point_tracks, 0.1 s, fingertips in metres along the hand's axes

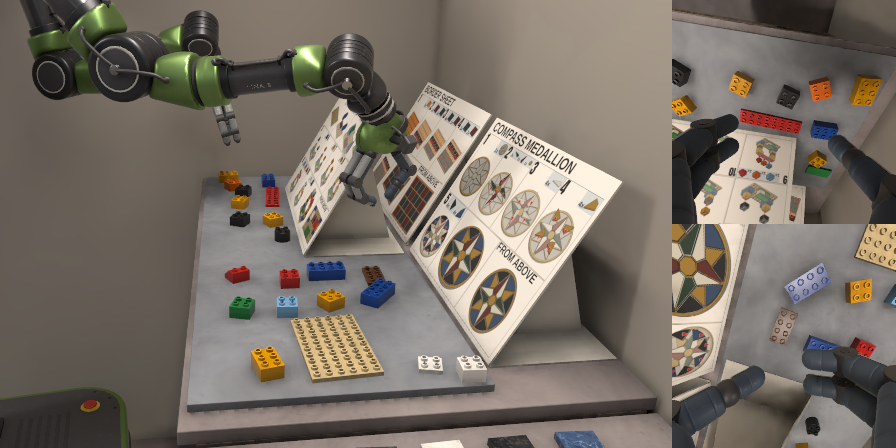R 70 -37 1107, -4 94 34, -82 17 -54, 29, tips 0 -24 130, 12 22 131, -12 22 131. L -241 -207 1516, 23 91 34, -20 -30 93, 79, tips 0 49 145, 12 -48 147, -12 -48 147. Base. Camera 495, 3 -94 -34
0: (381.4, 129.7, 1.065)
1: (388.6, 198.7, 1.120)
2: (365.4, 203.2, 1.093)
3 thumb: (0.000, -0.024, 0.130)
4 index: (0.012, 0.022, 0.131)
5 middle: (-0.012, 0.022, 0.131)
10: (213.5, 80.1, 1.475)
11: (227.8, 128.4, 1.562)
12: (230.2, 135.9, 1.469)
13 thumb: (0.000, 0.049, 0.145)
14 index: (0.012, -0.048, 0.147)
15 middle: (-0.012, -0.048, 0.147)
base: (0.000, 0.000, 0.000)

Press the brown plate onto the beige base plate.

0: (380.4, 144.5, 1.074)
1: (387.7, 212.3, 1.129)
2: (364.5, 217.1, 1.102)
10: (213.7, 91.4, 1.482)
11: (227.9, 138.8, 1.570)
12: (230.4, 146.9, 1.477)
13 thumb: (0.000, 0.049, 0.146)
14 index: (0.012, -0.048, 0.146)
15 middle: (-0.012, -0.048, 0.146)
